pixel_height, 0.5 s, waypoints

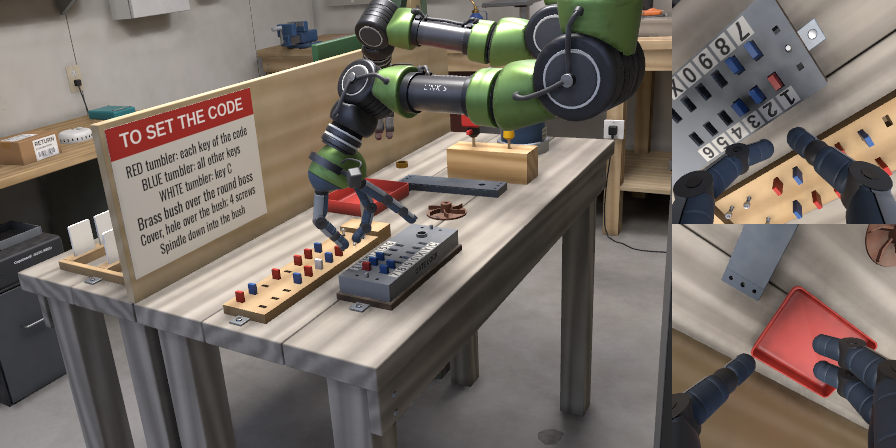R 66 340 1501, 0 100 0, 7 0 -100, 45, tips 0 -31 145, 12 30 146, -12 30 146. L -18 409 1051, 7 100 -5, -96 6 -26, 53, tips 0 11 146, 12 -103 128, -12 -15 145. Base. Camera 490, -3 34 94, 100 10 0

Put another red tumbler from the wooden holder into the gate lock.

R381128150500500500501t500500500i500500500m500500500 L306258049500500500499t500499500i500500500m500500502 B500500500
